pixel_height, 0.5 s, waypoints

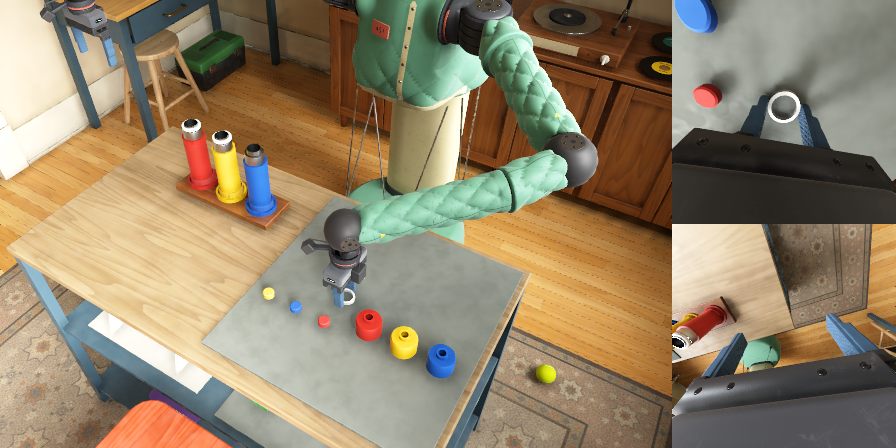R -623 752 1376, 0 100 0, -80 0 60, 110. L 10 1059 832, 0 100 0, 53 0 85, 42. Base. Camera 1080, -1 71 71, 100 1 0

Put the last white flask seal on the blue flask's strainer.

R096053328500500500500 L344288035500500500476 B500500500
